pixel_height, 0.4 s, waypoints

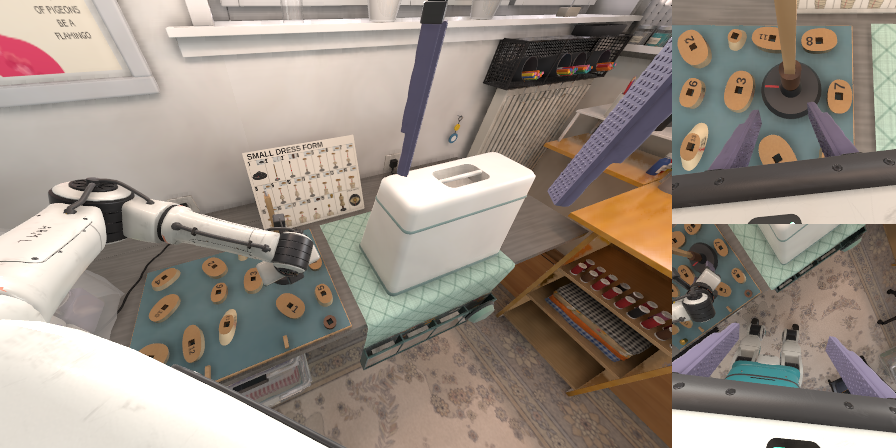R 138 117 187, 0 100 0, 94 0 -35, 128. L -143 535 356, -26 86 43, 85 -1 53, 69. Base. Camera 633, 0 70 71, 100 0 0

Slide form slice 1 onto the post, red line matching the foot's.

R479172516 L287296072499451500500 B500500500
